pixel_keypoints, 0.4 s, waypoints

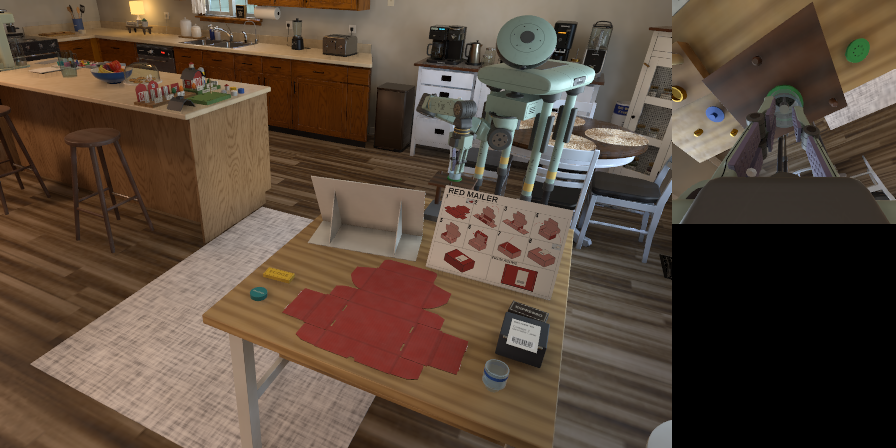R 501 -235 1934, -2 88 48, -55 -41 73, 21. Base. Camera 927, 2 -88 -48

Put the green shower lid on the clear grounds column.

R621361495624407487610399502 B500500500
